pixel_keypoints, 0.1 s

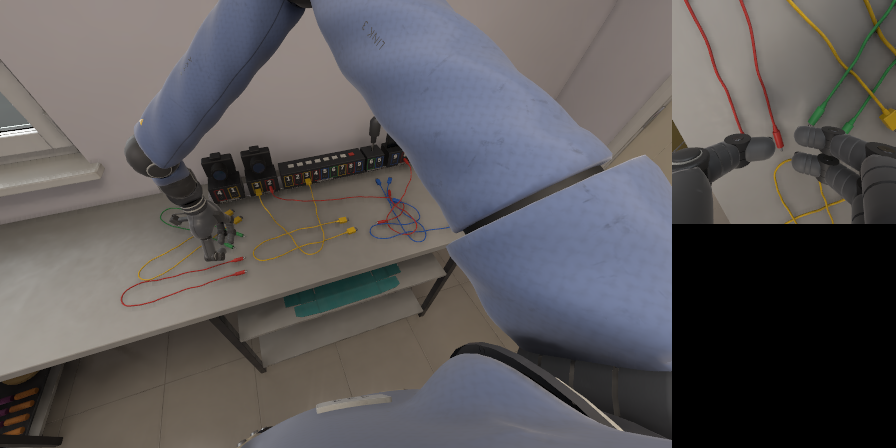R -338 72 795, 9 64 76, -2 -76 65, 17, tips 0 -21 158, 15 19 160, -15 19 160. Base. Head -19 49. Camera 709, 0 -66 -76

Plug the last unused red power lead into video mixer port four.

R369505496388549499387535498t500499500i500500500m500500500 B500500500
